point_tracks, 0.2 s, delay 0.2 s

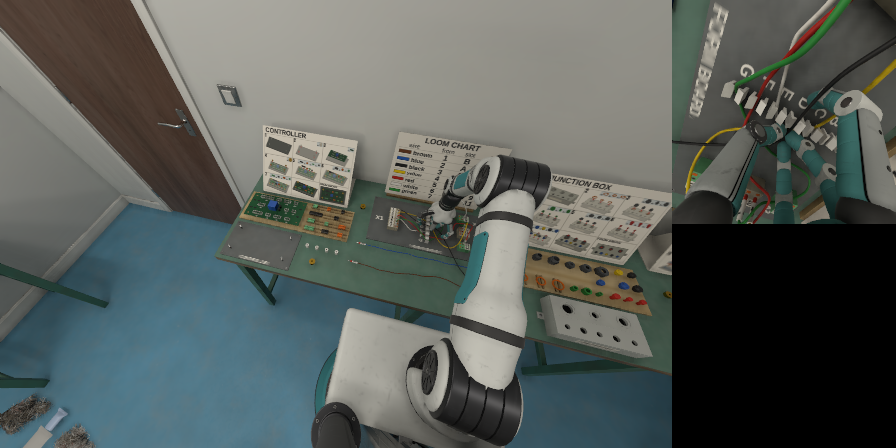R 421 12 1055, 0 56 83, 62 -65 43, 8, tips 0 -9 147, 53 -17 146, 6 7 147, -11 15 147, -53 -17 146. Base. Camera 1760, 0 -55 -83
0: (442.5, 209.0, 0.955)
1: (430.9, 228.0, 1.049)
2: (433.9, 223.7, 1.061)
3: (0.000, -0.009, 0.147)
4: (0.053, -0.017, 0.146)
5: (0.006, 0.007, 0.147)
6: (-0.011, 0.015, 0.147)
7: (-0.053, -0.017, 0.146)
base: (0.000, 0.000, 0.000)

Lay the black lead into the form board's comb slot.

0: (442.2, 209.3, 0.957)
1: (430.3, 228.7, 1.049)
2: (433.9, 223.4, 1.064)
3: (0.000, -0.015, 0.146)
4: (0.053, -0.017, 0.147)
5: (0.008, 0.010, 0.147)
